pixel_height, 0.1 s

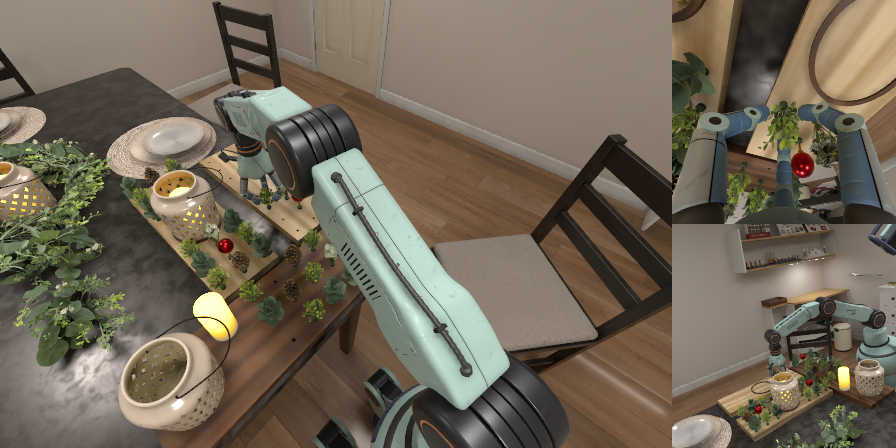R -196 596 608, 8 100 -2, 74 -4 67, 40, tips 0 -27 146, 23 14 146, -25 15 146. Base. Head -42 50. Camera 676, 0 76 65, 100 0 0

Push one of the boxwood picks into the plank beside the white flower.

R265196071500500500485t500512495i484491492m516491493 B500500500
